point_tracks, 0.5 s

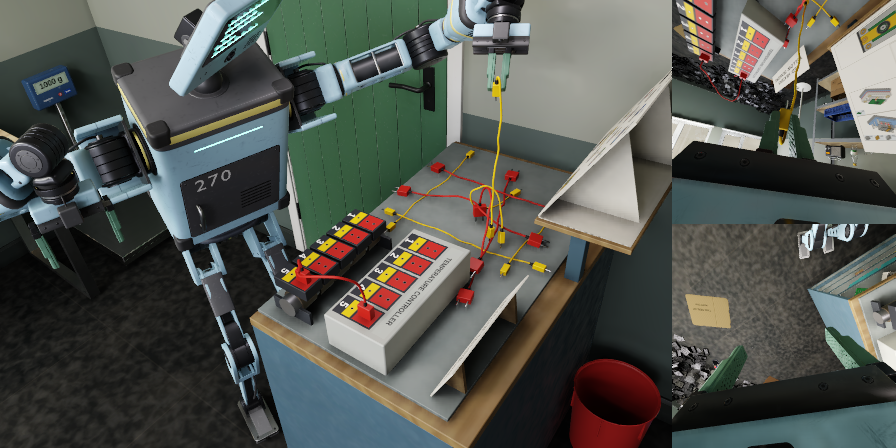R -464 44 1067, 11 79 60, 85 -39 36, 110. L 330 -286 1174, -12 99 -10, 95 9 -29, 14. Base. Camera 936, -11 -79 -60
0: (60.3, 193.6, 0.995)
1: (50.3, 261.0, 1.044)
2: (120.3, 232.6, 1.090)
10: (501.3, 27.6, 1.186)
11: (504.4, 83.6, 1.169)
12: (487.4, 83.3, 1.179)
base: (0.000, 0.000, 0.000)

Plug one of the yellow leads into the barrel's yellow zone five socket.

0: (60.3, 193.6, 0.995)
1: (50.3, 261.1, 1.044)
2: (120.3, 232.7, 1.091)
10: (508.8, 34.5, 1.172)
11: (510.5, 91.1, 1.156)
12: (500.2, 91.1, 1.162)
